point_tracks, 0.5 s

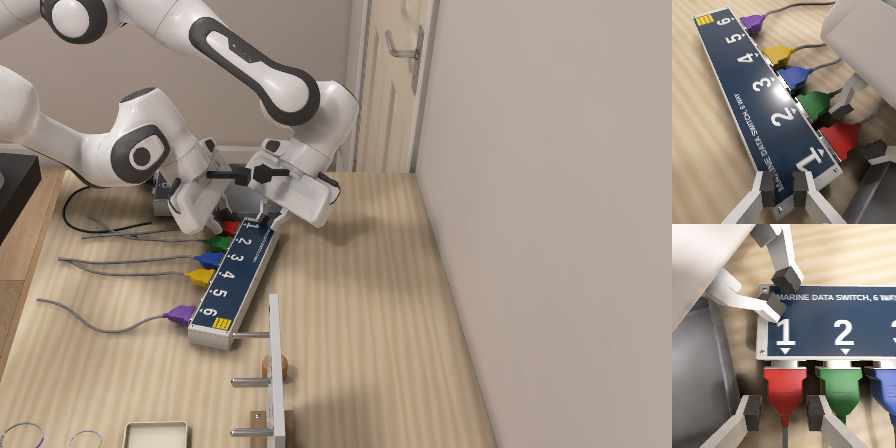R -219 -9 1599, 46 78 43, -20 57 -80, 36. L -126 -7 1584, -52 86 -3, -75 -43 51, 14. Camera 992, 7 -80 -59
0: (186.0, 167.3, 1.547)
1: (224.5, 209.9, 1.621)
2: (215.3, 226.4, 1.576)
10: (301.0, 164.8, 1.587)
11: (261.7, 215.3, 1.593)
12: (274.6, 223.1, 1.575)

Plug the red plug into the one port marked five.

0: (189.8, 173.1, 1.552)
1: (228.0, 215.1, 1.626)
2: (219.1, 231.8, 1.582)
10: (301.4, 168.8, 1.593)
11: (262.4, 219.2, 1.598)
12: (275.1, 227.0, 1.581)
